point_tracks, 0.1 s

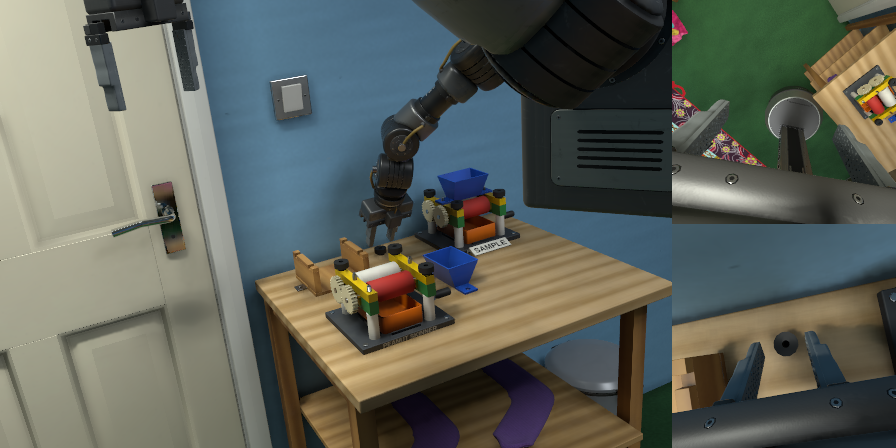R 104 32 1538, -9 69 71, 90 -25 36, 44. L -216 -160 783, 12 93 34, 52 -35 78, 110. Base. Camera 611, -12 -93 -34
0: (387.0, 200.0, 1.452)
1: (367.2, 240.3, 1.526)
2: (391.1, 233.3, 1.549)
10: (131.5, -17.1, 0.742)
11: (191.7, 79.3, 0.834)
12: (111.1, 100.3, 0.733)
base: (0.000, 0.000, 0.000)

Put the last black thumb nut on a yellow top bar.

0: (387.8, 205.8, 1.458)
1: (366.6, 246.0, 1.531)
2: (392.6, 238.5, 1.556)
10: (131.6, -17.1, 0.743)
11: (191.7, 79.3, 0.834)
12: (111.2, 100.3, 0.733)
